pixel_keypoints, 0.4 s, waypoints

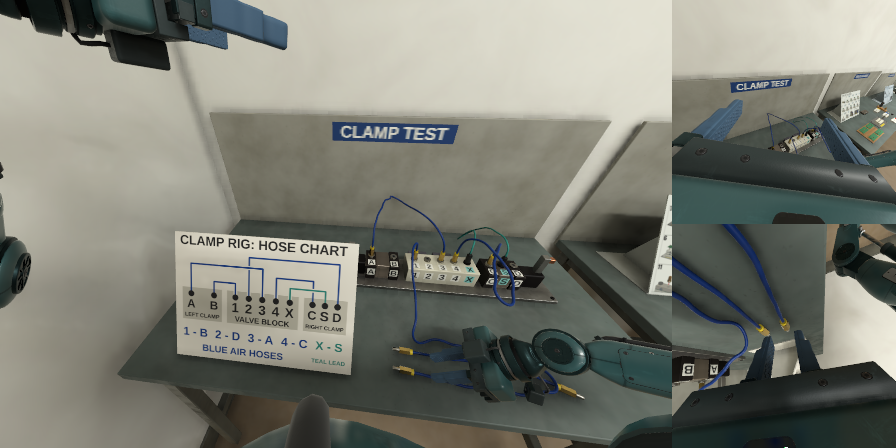R 214 300 470, -67 48 56, -26 56 -79, 30. L -103 -205 243, 66 -28 70, 74 42 -53, 110. Base. Camera 577, 0 -81 -58

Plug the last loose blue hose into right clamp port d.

R624700574571693563571732558 L246144501 B500500500
